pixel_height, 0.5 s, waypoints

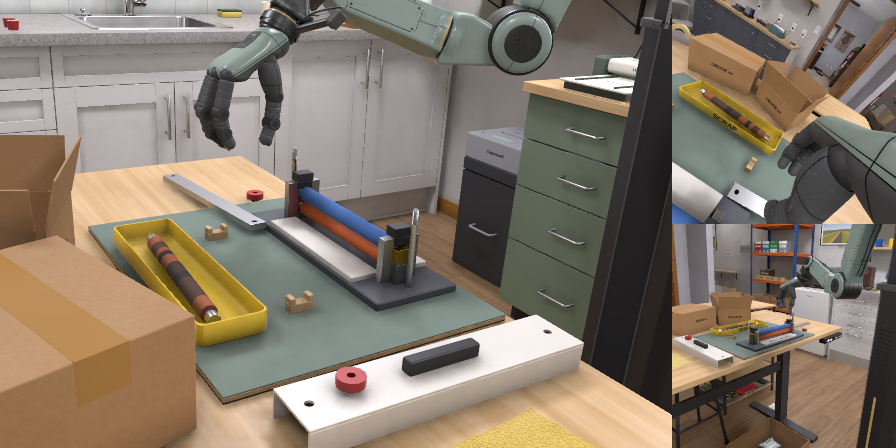R -122 275 1071, 4 99 -10, -83 -2 -55, 46, tips 20 24 149, 27 88 150, 5 90 150, -16 88 146. Base. Camera 421, 2 36 93, 100 -5 0

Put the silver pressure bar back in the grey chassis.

R208157087499498499494t500502500i500497500m500496500r500499500 B500500500
